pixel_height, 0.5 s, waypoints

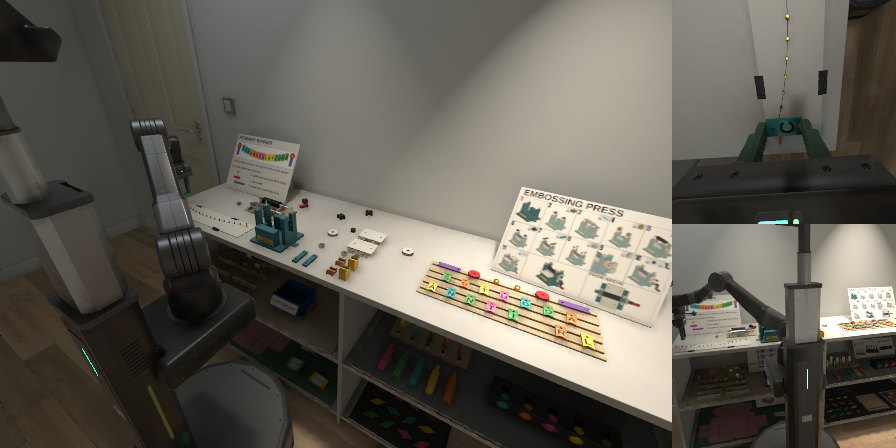R -709 575 1318, 0 100 0, -51 0 -86, 45. Base. Camera 654, 1 49 87, 100 -1 0

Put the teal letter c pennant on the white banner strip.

R182192078500500500490 B500500500
